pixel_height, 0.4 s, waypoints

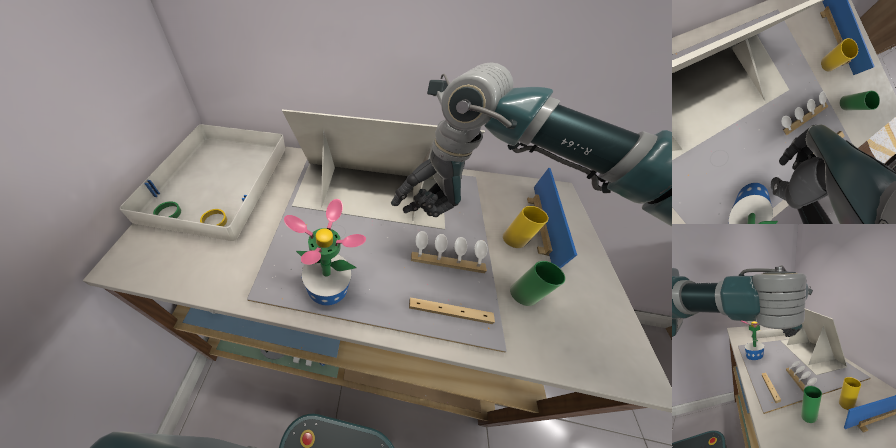R 131 391 366, -67 74 -11, 73 67 11, 10, tips 15 29 124, 15 64 125, 7 44 74, -10 40 66, -21 39 60. Base. Camera 578, 0 78 63, 100 0 0

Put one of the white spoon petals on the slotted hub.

R412209153503448494499t500499500i500500500m500499500r500500499l500500500
